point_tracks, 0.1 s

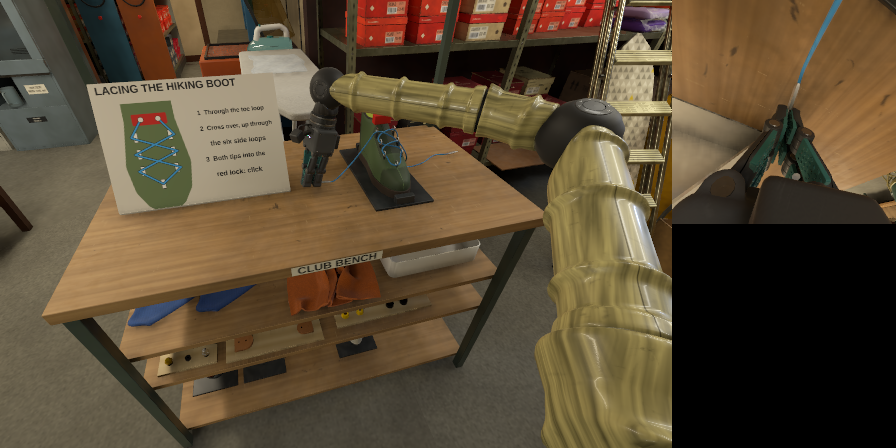R -65 -117 829, -21 81 54, 42 58 -70, 2. Camera 471, 0 -77 -64
0: (318.9, 135.1, 0.764)
1: (309.1, 176.8, 0.837)
2: (312.1, 180.7, 0.822)

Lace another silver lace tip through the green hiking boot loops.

0: (320.9, 138.5, 0.772)
1: (311.3, 179.8, 0.844)
2: (314.1, 183.4, 0.830)
